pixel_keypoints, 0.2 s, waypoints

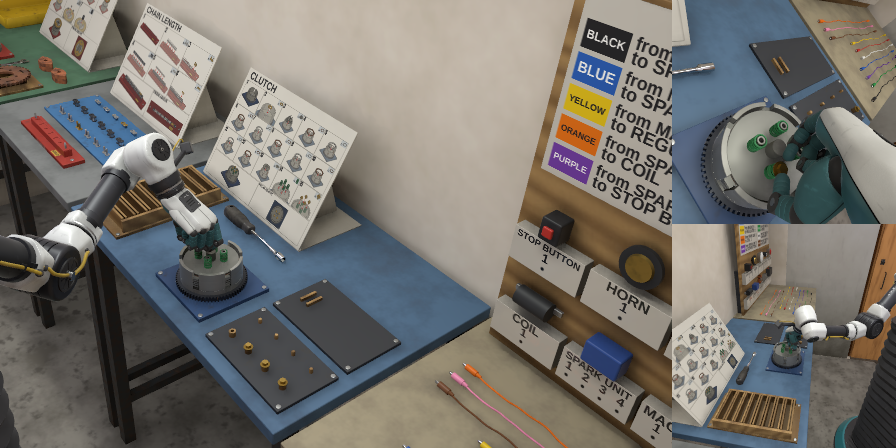R -285 51 1483, -14 80 58, 91 34 -25, 6, tips 17 32 106, 18 62 108, 6 44 73, -10 41 63, -22 40 57. Base. Camera 1852, 7 -82 -57

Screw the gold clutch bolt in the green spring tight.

R363464500354532499369539501t500500500i500500500m500500502r500500502l500500501 B500500500
